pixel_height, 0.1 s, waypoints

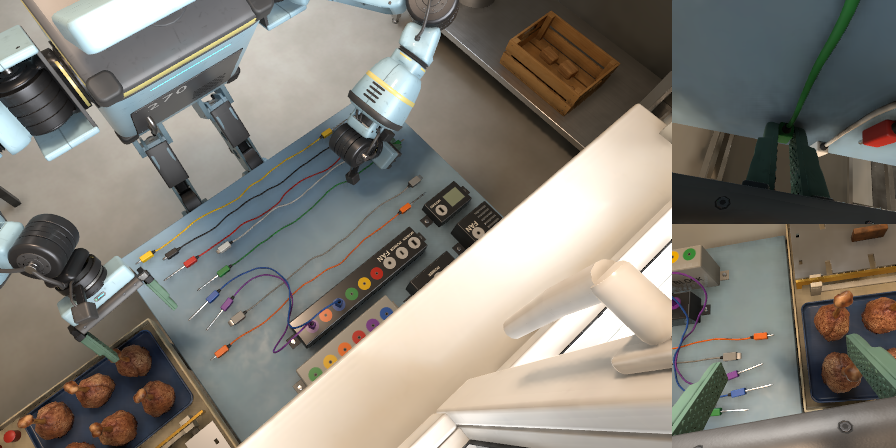R -306 797 140, 41 82 -40, -70 0 -72, 110. L 166 975 618, 54 70 45, -64 0 77, 12. Base. Camera 991, 2 92 39, 100 -3 0

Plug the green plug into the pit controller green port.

R141327194499500500500 L392144015501500501488 B500500500
